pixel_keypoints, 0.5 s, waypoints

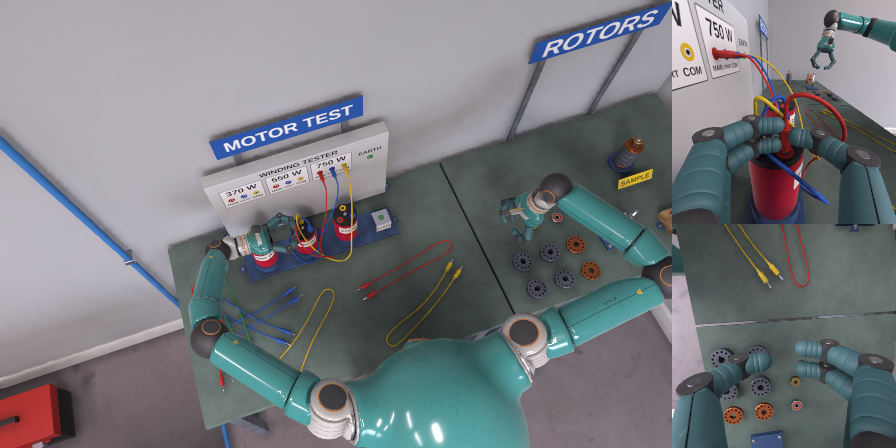R 480 7 1470, -17 39 91, -31 -89 33, 22, tips 0 -20 129, 12 19 130, -12 19 131. L -107 15 1522, 95 -28 16, 32 86 -40, 4, tips 0 12 130, 12 -8 130, -12 -9 131. Base. Camera 1548, -5 -43 -90

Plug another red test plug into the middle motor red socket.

R692474501674511501668491501t500500500i500501500m500500500 L421524502463510503462504501t500478483i500517489m500519487 B500500500
